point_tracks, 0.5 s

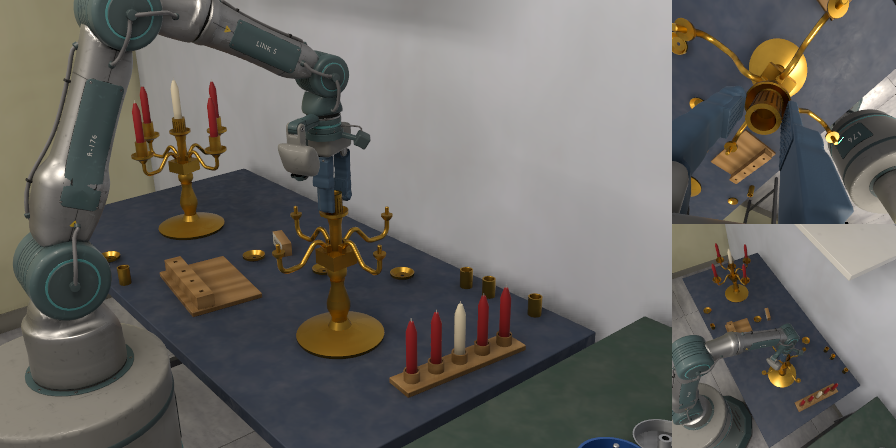R -15 -36 1498, 4 92 39, -52 35 -78, 43. Base. Camera 841, -5 -92 -39
0: (323.9, 142.5, 1.451)
1: (335.6, 198.2, 1.522)
2: (318.1, 209.4, 1.474)
base: (0.000, 0.000, 0.000)

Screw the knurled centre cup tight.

0: (332.5, 141.7, 1.452)
1: (333.6, 201.0, 1.508)
2: (337.5, 205.0, 1.488)
